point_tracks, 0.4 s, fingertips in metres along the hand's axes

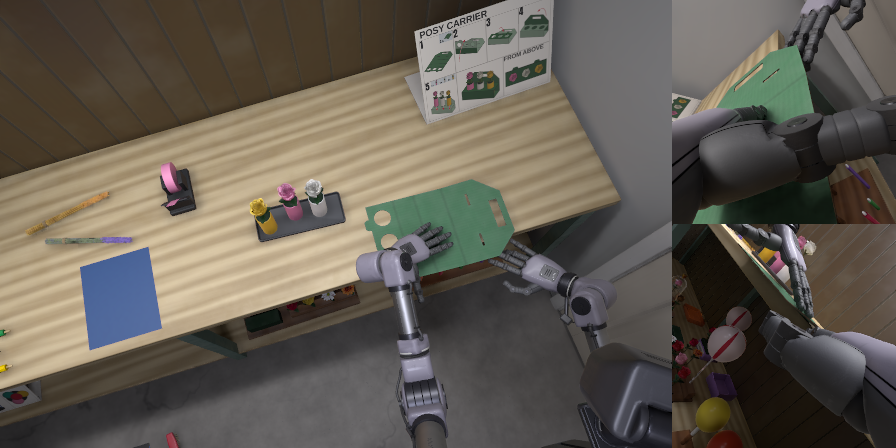R 498 137 1414, -21 2 98, -84 -52 -17, 44, tips 64 89 68, 30 143 97, 5 153 103, -16 106 121, -45 124 83. L 222 98 1412, 17 19 97, -85 52 5, 96, tips 118 1 52, 30 -145 96, 5 -156 99, -20 -145 97, -45 -123 84. Base. Camera 2144, -8 -34 -94
0: (541.8, 276.2, 1.297)
1: (524.5, 278.5, 1.419)
2: (506.4, 266.8, 1.409)
3 thumb: (0.064, 0.089, 0.068)
4 index: (0.030, 0.143, 0.097)
5 middle: (0.005, 0.153, 0.103)
6 ring: (-0.016, 0.106, 0.121)
7 little: (-0.045, 0.124, 0.083)
10: (414.7, 252.7, 1.296)
11: (397.5, 269.3, 1.414)
12: (433.6, 247.5, 1.409)
13 thumb: (0.118, 0.001, 0.052)
14 index: (0.030, -0.145, 0.096)
15 middle: (0.005, -0.156, 0.099)
16 ring: (-0.020, -0.145, 0.097)
17 little: (-0.045, -0.123, 0.084)
base: (0.000, 0.000, 0.000)

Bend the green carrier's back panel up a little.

0: (548.3, 259.7, 1.250)
1: (528.0, 265.5, 1.372)
2: (508.1, 256.1, 1.358)
3 thumb: (0.064, 0.088, 0.068)
4 index: (0.031, 0.143, 0.097)
5 middle: (0.005, 0.156, 0.099)
7 little: (-0.045, 0.125, 0.082)
10: (415.9, 253.6, 1.301)
11: (397.2, 271.0, 1.418)
12: (433.2, 249.5, 1.417)
13 thumb: (0.119, 0.002, 0.053)
14 index: (0.029, -0.141, 0.100)
15 middle: (0.007, -0.154, 0.101)
17 little: (-0.044, -0.123, 0.084)
